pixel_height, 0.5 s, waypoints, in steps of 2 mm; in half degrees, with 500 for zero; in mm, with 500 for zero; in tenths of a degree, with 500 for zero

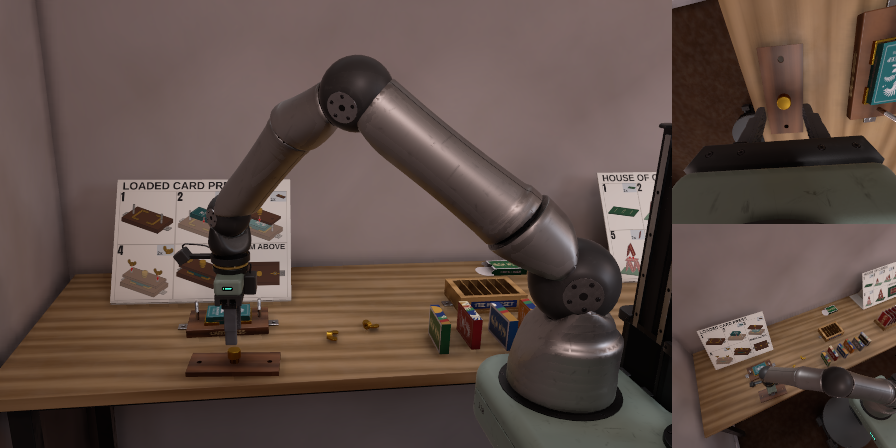R -183 499 979, 0 100 0, -5 0 100, 52. Base. Camera 1334, 0 28 96, 100 -1 0

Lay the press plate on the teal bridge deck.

R233350396501501499500 B500500500
